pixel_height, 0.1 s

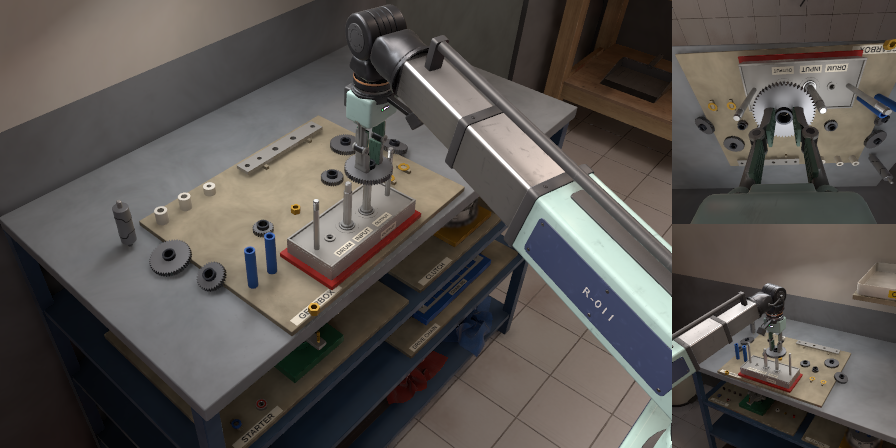R 64 657 915, 0 100 0, -66 0 -75, 22. Base. Camera 826, 1 66 75, 100 -1 0

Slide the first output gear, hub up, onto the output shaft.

R367171140500500500490 B500500500
